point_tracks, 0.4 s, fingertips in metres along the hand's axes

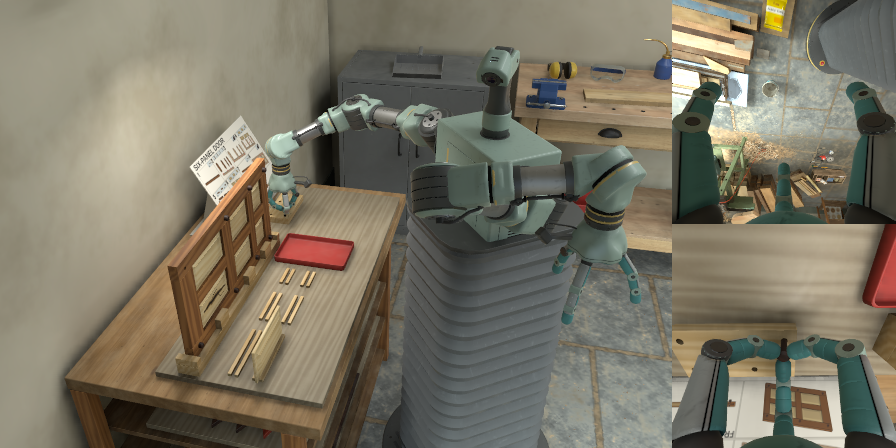R -174 -45 2200, 3 85 53, -71 39 -59, 10, tips 0 -13 132, 11 6 131, -11 6 132. L 444 122 1152, 3 85 53, -35 -49 80, 142, tips 0 82 147, 71 -41 147, -71 -41 147. Base. Camera 2012, -3 -85 -53
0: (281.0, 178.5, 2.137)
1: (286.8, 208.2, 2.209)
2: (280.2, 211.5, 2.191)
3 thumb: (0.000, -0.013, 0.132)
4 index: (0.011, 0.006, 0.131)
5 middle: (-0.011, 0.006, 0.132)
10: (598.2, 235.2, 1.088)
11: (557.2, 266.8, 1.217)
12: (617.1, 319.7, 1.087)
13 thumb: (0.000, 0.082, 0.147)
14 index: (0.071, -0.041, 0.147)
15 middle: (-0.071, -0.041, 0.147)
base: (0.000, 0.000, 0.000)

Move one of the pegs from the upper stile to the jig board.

0: (281.3, 181.6, 2.143)
1: (286.1, 211.7, 2.212)
2: (281.6, 213.9, 2.201)
3 thumb: (0.000, -0.008, 0.129)
4 index: (0.004, 0.002, 0.126)
5 middle: (-0.004, 0.001, 0.127)
10: (598.3, 235.2, 1.088)
11: (557.2, 266.7, 1.217)
12: (617.2, 319.7, 1.087)
